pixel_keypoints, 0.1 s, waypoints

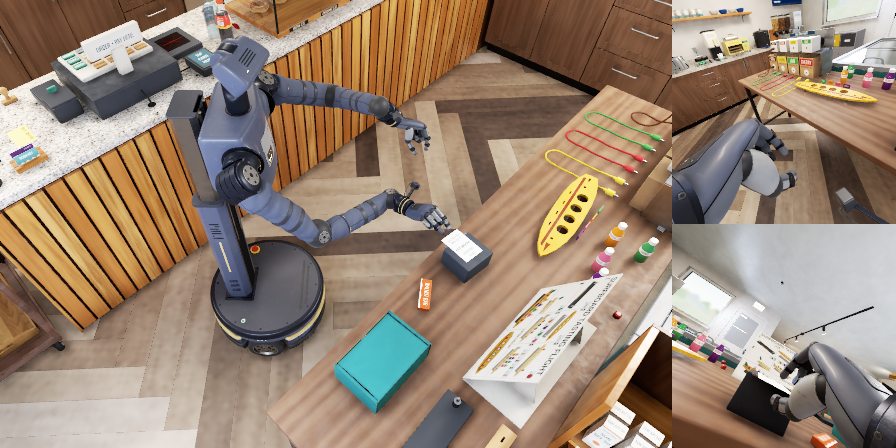R 366 16 1596, 68 73 -1, 27 -26 -93, 15, tips 15 26 124, 15 67 125, 7 44 74, -10 41 66, -21 39 60. L 303 -268 1698, 29 85 44, -92 38 -13, 14, tips 15 -26 124, 15 -67 126, 7 -44 74, -10 -40 66, -21 -39 60. Base. Camera 1349, -2 -62 -78

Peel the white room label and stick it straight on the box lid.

R585472497607512495611509500t501506500i500495500m500500500r500500500l499500499 L575340500578391500588384500t500500501i500500500m499500500r500500500l500500500 B500500500
